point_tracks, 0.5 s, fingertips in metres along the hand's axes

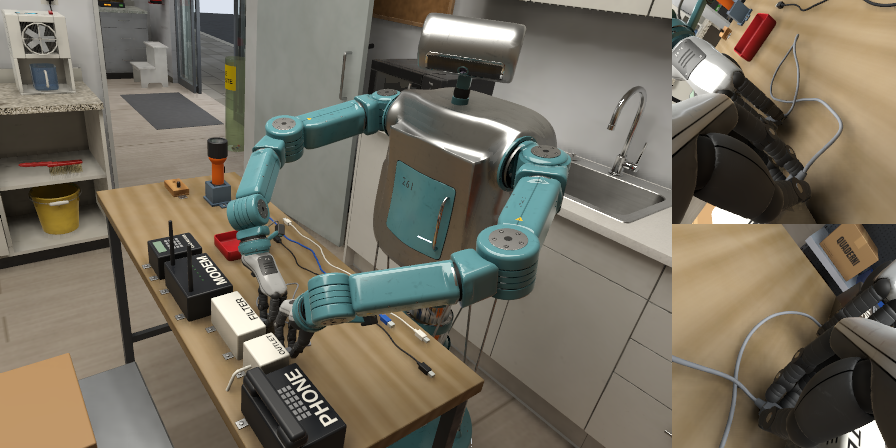R -144 195 1001, -19 90 40, 58 43 -69, 7, tips 15 36 124, 21 57 125, 4 59 126. L -85 232 897, -23 87 44, 44 49 -75, 5, tips 19 -38 124, 22 -57 126, 2 -58 126. Base. Camera 1520, 10 -88 -46
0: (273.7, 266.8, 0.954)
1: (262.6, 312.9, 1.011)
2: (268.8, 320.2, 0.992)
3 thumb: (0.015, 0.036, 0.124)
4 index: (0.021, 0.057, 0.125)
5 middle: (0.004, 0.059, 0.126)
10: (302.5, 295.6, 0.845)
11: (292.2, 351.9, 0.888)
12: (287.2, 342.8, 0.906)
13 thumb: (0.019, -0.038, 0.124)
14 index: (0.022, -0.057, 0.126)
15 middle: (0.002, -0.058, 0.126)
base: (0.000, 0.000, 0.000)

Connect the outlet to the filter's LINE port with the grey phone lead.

0: (272.6, 268.3, 0.953)
1: (262.4, 315.2, 1.008)
2: (267.0, 320.6, 0.994)
3 thumb: (0.016, 0.048, 0.120)
4 index: (0.021, 0.053, 0.124)
5 middle: (0.004, 0.049, 0.122)
10: (303.5, 295.3, 0.848)
11: (291.5, 351.0, 0.890)
12: (287.4, 343.7, 0.905)
13 thumb: (0.021, -0.075, 0.102)
14 index: (0.019, -0.028, 0.110)
15 middle: (0.005, -0.041, 0.118)
base: (0.001, 0.000, -0.001)
